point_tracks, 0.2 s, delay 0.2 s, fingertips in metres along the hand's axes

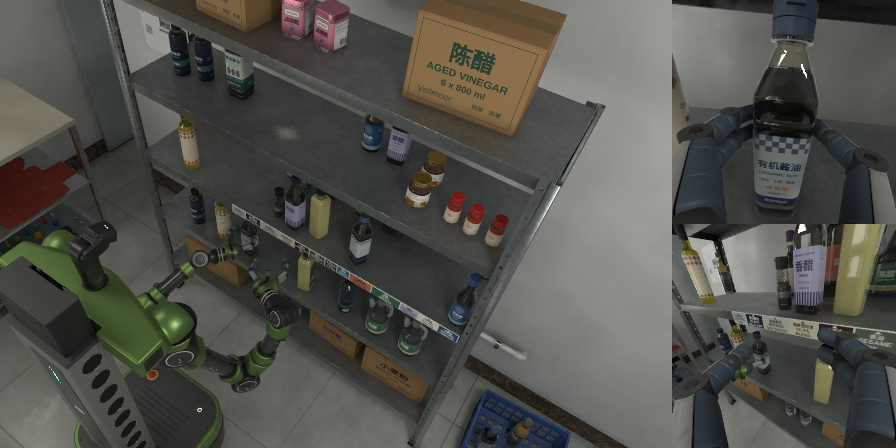R -228 132 1832, 3 -68 73, 100 8 3, 72, tips 0 -46 145, 12 44 146, -12 44 146. L -371 36 2236, 52 -61 60, 85 44 -29, 55, tips 0 37 145, 12 -36 146, -12 -36 146. Base. Camera 2442, 8 -67 -74
0: (265.0, 287.8, 1.744)
1: (256.1, 260.1, 1.831)
2: (282.7, 262.1, 1.833)
3 thumb: (0.000, -0.046, 0.145)
4 index: (0.012, 0.044, 0.146)
5 middle: (-0.012, 0.044, 0.146)
10: (229.2, 249.6, 2.165)
11: (254.5, 235.4, 2.225)
12: (240.3, 227.5, 2.247)
13 thumb: (0.000, 0.037, 0.145)
14 index: (0.012, -0.036, 0.146)
15 middle: (-0.012, -0.036, 0.146)
base: (0.000, 0.000, 0.000)

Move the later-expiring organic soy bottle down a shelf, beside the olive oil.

0: (265.1, 287.7, 1.744)
1: (256.0, 260.1, 1.831)
2: (282.9, 262.0, 1.833)
10: (229.3, 249.8, 2.165)
11: (256.7, 236.8, 2.223)
12: (238.4, 226.7, 2.252)
13 thumb: (0.000, 0.047, 0.145)
14 index: (0.012, -0.046, 0.146)
15 middle: (-0.012, -0.046, 0.146)
